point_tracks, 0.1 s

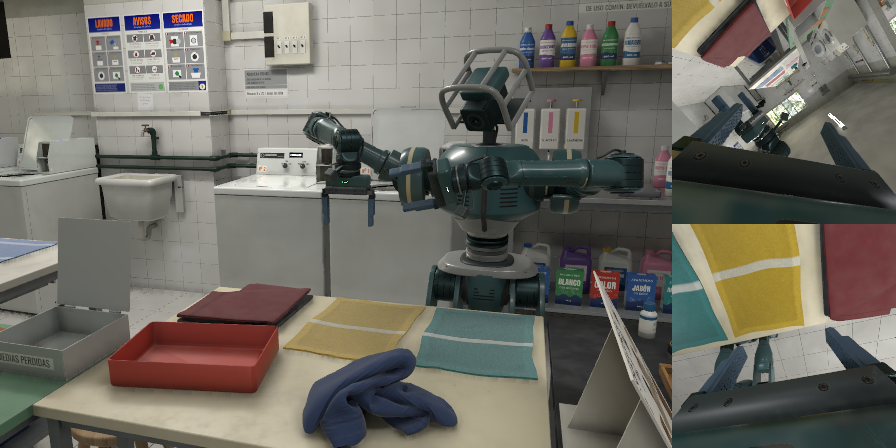R 33 -9 1557, 2 98 22, -95 -5 31, 110. L 153 -78 1371, -94 17 30, -34 -62 -71, 110. Base. Camera 1397, -2 -98 -22
0: (347.0, 174.4, 1.531)
1: (371.4, 220.7, 1.537)
2: (324.4, 218.3, 1.577)
10: (452.0, 179.8, 1.335)
11: (393.1, 170.4, 1.325)
12: (407.5, 207.4, 1.417)
base: (0.000, 0.000, 0.000)

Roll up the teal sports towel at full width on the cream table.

0: (347.0, 174.3, 1.531)
1: (371.4, 220.6, 1.537)
2: (324.4, 218.2, 1.577)
10: (453.2, 179.9, 1.322)
11: (399.7, 166.4, 1.275)
12: (399.3, 197.4, 1.388)
